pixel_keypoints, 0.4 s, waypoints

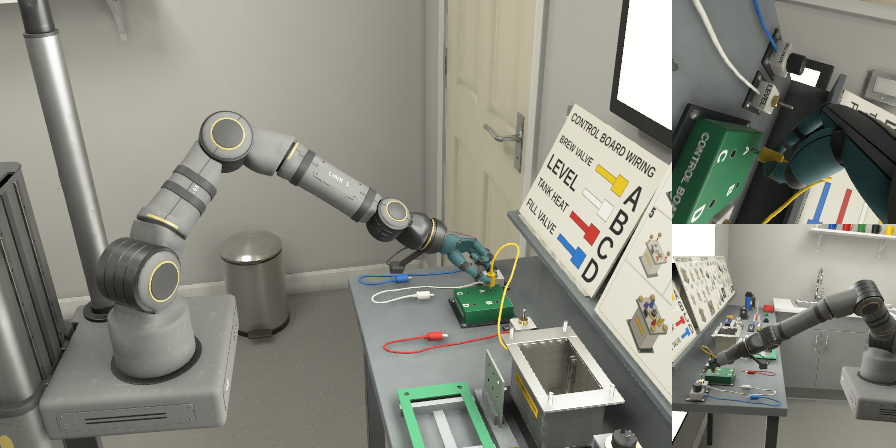R 279 93 1255, 67 70 -22, 62 -37 69, 5, tips 14 26 104, 14 49 106, 5 37 56. Base. Camera 718, -6 -89 -45

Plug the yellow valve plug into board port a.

R605510502648582504653575501t500507498i501493498m500500500
